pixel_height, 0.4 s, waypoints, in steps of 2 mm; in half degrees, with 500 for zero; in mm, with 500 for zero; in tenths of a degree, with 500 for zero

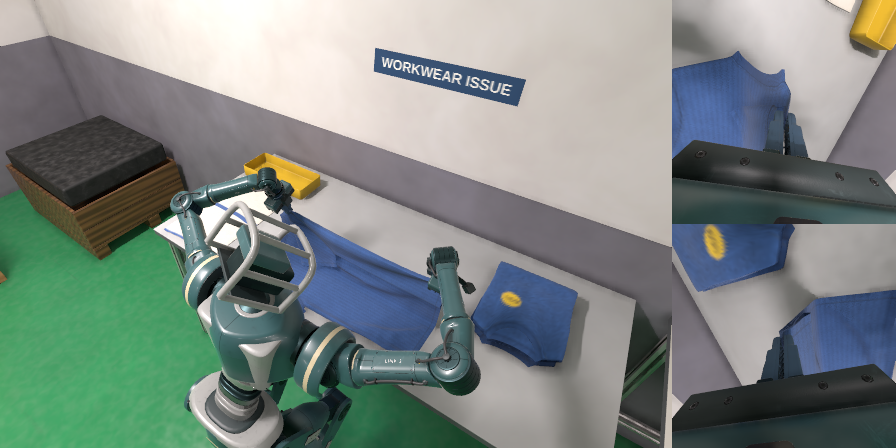R 331 919 770, 23 91 34, -52 41 -75, 3. L -178 916 1132, 23 91 34, 53 -41 74, 4. Base. Camera 1923, 0 66 75, 100 0 0

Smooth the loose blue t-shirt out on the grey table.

R439291502499500500498 L283213503499500500497 B528503500
